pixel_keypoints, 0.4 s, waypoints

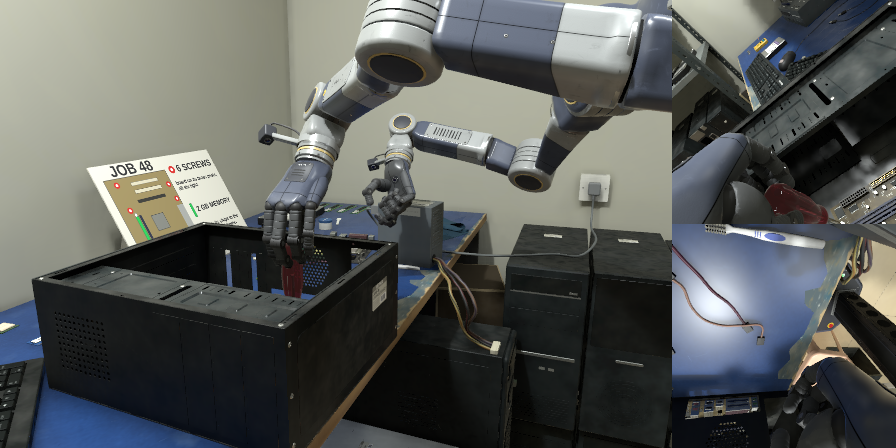R 76 -28 1128, -64 41 -65, 51 86 4, 8, tips 18 31 106, 18 63 108, 7 44 74, -10 40 66, -21 39 59. L -69 45 783, 2 97 22, 43 -21 88, 22, tips 16 -30 124, 22 -65 125, 4 -68 125, -12 -59 120, -28 -65 109. Base. Camera 411, -2 -97 -24

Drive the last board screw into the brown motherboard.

R566447500530468500539489500t500500500i501499500m500500500r500500500l500500500 L453424499463543483447546516t503463483i498518494m501519491r500500500l500499500 B500500500
